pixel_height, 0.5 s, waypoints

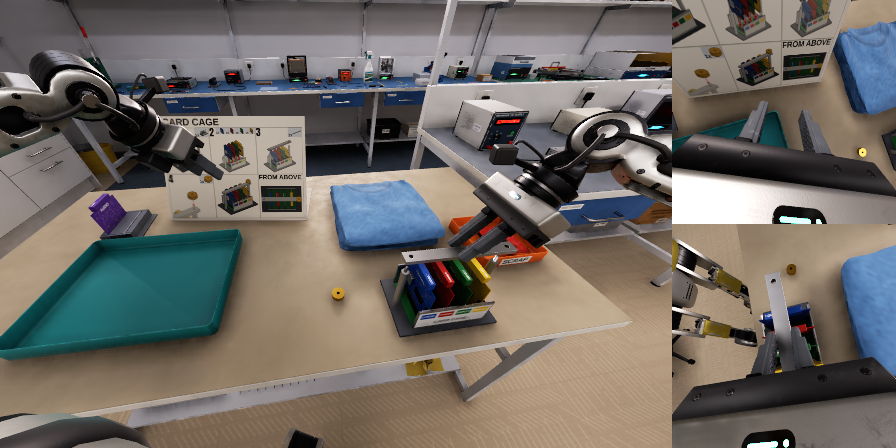R 212 274 263, -57 82 -8, -13 0 99, 21. L -270 217 429, 21 81 55, 94 0 -35, 44. Base. Head 16 40. Camera 441, 0 64 76, 100 0 0

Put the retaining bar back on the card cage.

R456253151500499500479 L206170224500500500500 B500500500 E500500
